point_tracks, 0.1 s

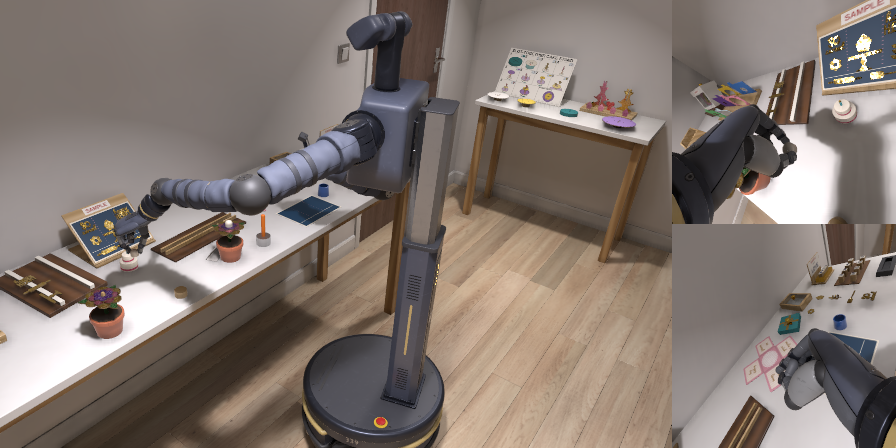R -193 -180 1975, -87 30 39, 29 -34 90, 0, tips 21 44 81, 17 48 125, 7 44 75, -10 40 66, -22 39 59. L -569 72 1593, -8 87 49, 100 5 6, 6, tips 17 -30 124, 16 -58 125, 7 -45 63, -10 -42 56, -22 -42 51. Base. Camera 1005, 4 -87 -49
0: (308.8, 159.3, 1.928)
1: (278.3, 171.9, 1.966)
2: (280.5, 170.4, 1.984)
3: (0.021, 0.044, 0.081)
4: (0.017, 0.048, 0.125)
5: (0.007, 0.044, 0.075)
6: (-0.010, 0.040, 0.066)
7: (-0.022, 0.039, 0.059)
10: (128.0, 210.9, 1.535)
11: (137.0, 248.7, 1.594)
12: (127.5, 248.3, 1.592)
13: (0.017, -0.030, 0.124)
14: (0.016, -0.058, 0.125)
15: (0.007, -0.045, 0.063)
16: (-0.010, -0.042, 0.056)
17: (-0.022, -0.042, 0.051)
base: (0.000, 0.000, 0.000)

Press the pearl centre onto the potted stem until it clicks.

0: (308.8, 159.3, 1.928)
1: (278.3, 172.0, 1.967)
2: (280.5, 170.5, 1.985)
3: (0.022, 0.044, 0.081)
5: (0.006, 0.044, 0.075)
6: (-0.010, 0.040, 0.067)
10: (116.8, 216.6, 1.479)
11: (125.5, 255.6, 1.538)
12: (117.8, 255.5, 1.536)
13: (0.020, -0.069, 0.105)
14: (0.024, -0.021, 0.103)
15: (0.007, -0.044, 0.064)
